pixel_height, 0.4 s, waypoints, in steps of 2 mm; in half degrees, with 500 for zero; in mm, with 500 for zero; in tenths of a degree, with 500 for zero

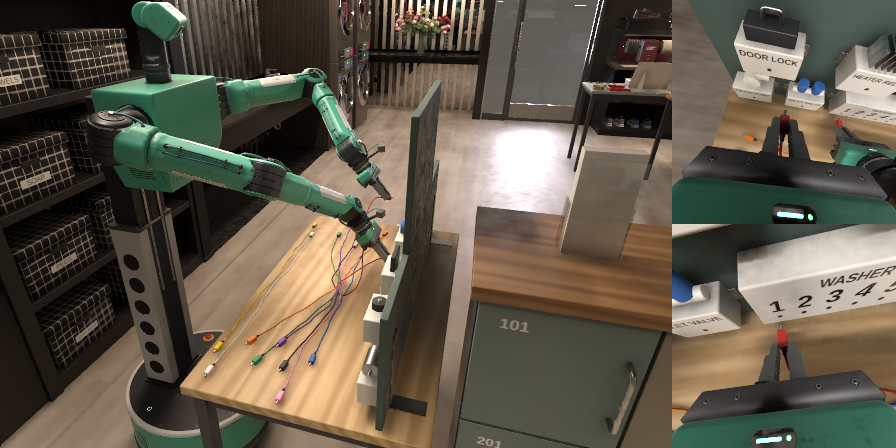R 163 772 1297, 61 77 -19, -29 0 -96, 13. L 173 625 1478, 63 76 -18, -29 0 -96, 13. Base. Camera 1649, 0 45 89, 100 1 0

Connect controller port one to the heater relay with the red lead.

R388254442497501493487 L385194512500500500487 B500500500
